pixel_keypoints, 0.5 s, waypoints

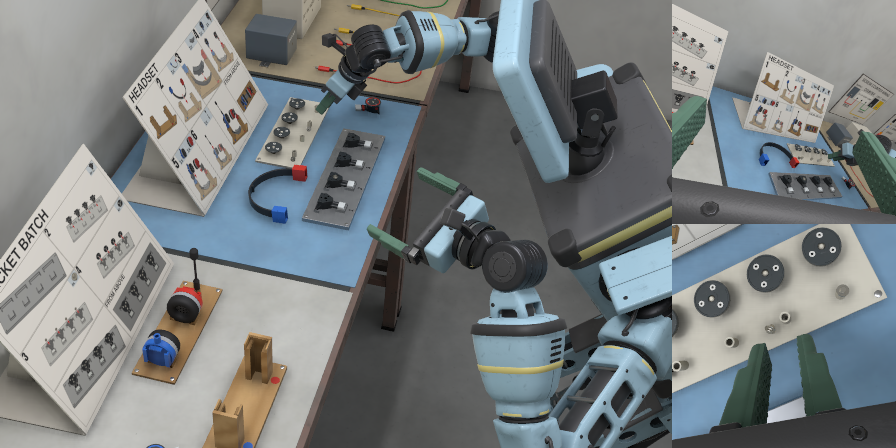R -25 -267 2242, -47 49 73, 46 -57 68, 21. L 97 -30 1496, -72 -42 55, 64 -71 29, 110. Base. Camera 1350, 3 -75 -66

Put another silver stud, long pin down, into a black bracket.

R505255527480310529489299527 L626520500 B500500500
